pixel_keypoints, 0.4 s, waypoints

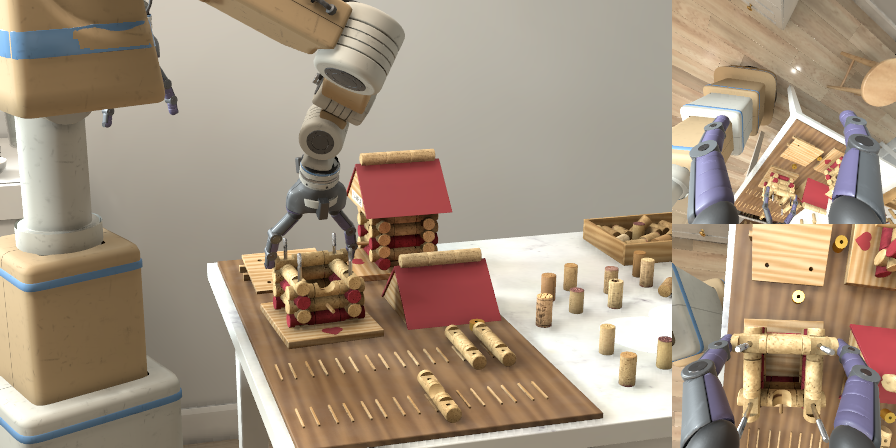R -41 50 1760, -10 79 60, 95 -10 29, 113, tips 0 -64 147, 0 65 147. L -354 -200 2030, 1 96 29, 68 -22 70, 126, tips 0 75 146, 0 -74 147. Base. Camera 658, -1 -96 -29

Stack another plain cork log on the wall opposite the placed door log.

R480456500431555500514541500t500498500i500502500 L301235500 B500500500
